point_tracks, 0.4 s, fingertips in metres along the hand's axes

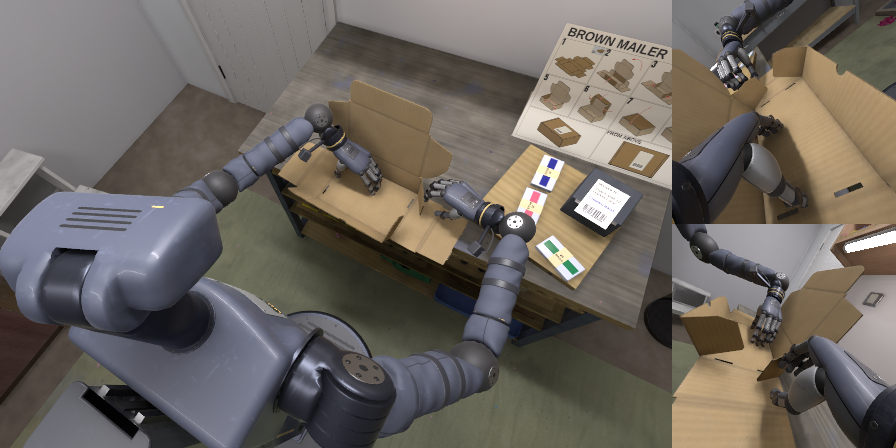R 257 -49 960, -35 9 93, -56 -82 -13, 34, tips 15 23 124, 21 71 126, 4 72 125, -13 72 122, -28 74 109. L 58 -119 1056, 11 49 87, -84 -42 34, 96, tips 15 14 122, 21 -106 124, 4 -106 125, -12 -107 121, -28 -105 102. Base. Camera 1722, -11 -42 -90
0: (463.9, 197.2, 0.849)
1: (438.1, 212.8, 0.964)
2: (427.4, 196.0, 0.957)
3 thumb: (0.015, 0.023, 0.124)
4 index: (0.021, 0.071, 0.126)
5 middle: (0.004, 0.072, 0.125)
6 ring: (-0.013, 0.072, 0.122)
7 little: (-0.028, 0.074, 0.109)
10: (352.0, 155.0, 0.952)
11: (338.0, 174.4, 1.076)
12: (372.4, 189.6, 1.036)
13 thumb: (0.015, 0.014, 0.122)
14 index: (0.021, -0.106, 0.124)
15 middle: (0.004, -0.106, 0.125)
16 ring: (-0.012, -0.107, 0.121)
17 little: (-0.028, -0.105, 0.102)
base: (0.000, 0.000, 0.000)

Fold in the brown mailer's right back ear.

0: (438.2, 197.8, 0.861)
1: (412.6, 209.1, 0.977)
2: (403.0, 191.9, 0.964)
4 index: (0.021, 0.072, 0.125)
10: (351.9, 157.2, 0.963)
11: (338.4, 176.6, 1.085)
12: (370.6, 191.1, 1.048)
13 thumb: (0.014, 0.007, 0.123)
15 middle: (0.004, -0.098, 0.127)
16 ring: (-0.012, -0.108, 0.121)
17 little: (-0.028, -0.105, 0.101)
